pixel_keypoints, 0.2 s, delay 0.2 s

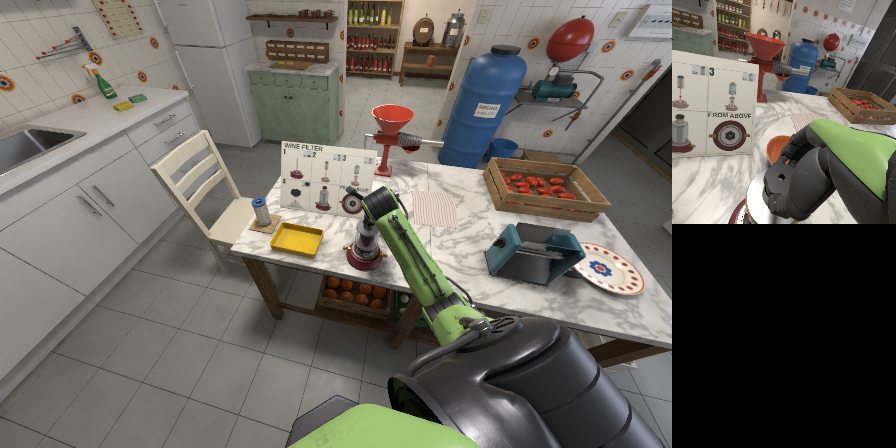R 115 -20 761, -24 48 84, 66 -55 51, 35, tips 15 22 124, 24 72 125, 6 72 125, -10 40 63. Base. Camera 1566, 0 -68 -74

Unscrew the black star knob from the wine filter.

R530447521533495500532482499t502516496i499492498m500492498r500500496 B500500500
